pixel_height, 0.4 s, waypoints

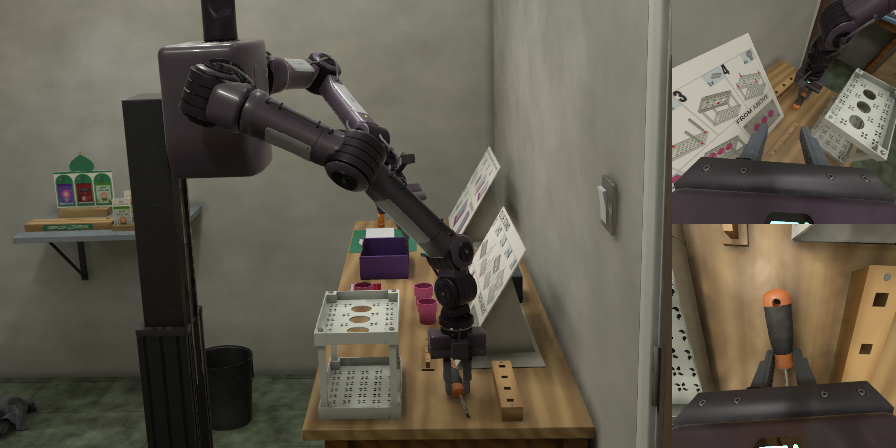R 208 768 1725, 0 100 0, 100 0 4, 26. L 158 512 2017, 34 67 -66, -86 -5 -50, 45. Base. Camera 787, -1 23 97, 100 5 0

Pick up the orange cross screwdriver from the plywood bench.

R457387017500500500474 L413233273489528489503 B500500500
